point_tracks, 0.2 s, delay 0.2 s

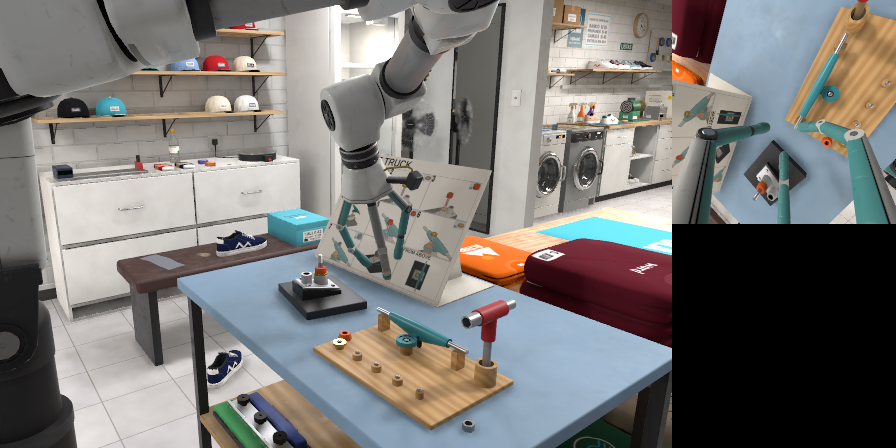R 83 68 926, 21 82 53, -80 46 -39, 49, tips 0 -31 199, 27 15 199, -27 15 199. Base. Camera 437, 0 -97 -25
0: (370.2, 204.5, 0.862)
1: (397.3, 252.6, 0.939)
2: (367.3, 271.8, 0.913)
3: (0.000, -0.031, 0.199)
4: (0.027, 0.015, 0.199)
5: (-0.027, 0.015, 0.199)
base: (0.000, 0.000, 0.000)

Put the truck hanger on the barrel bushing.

0: (411.1, 223.1, 0.839)
1: (425.6, 286.1, 0.895)
2: (395.9, 298.2, 0.857)
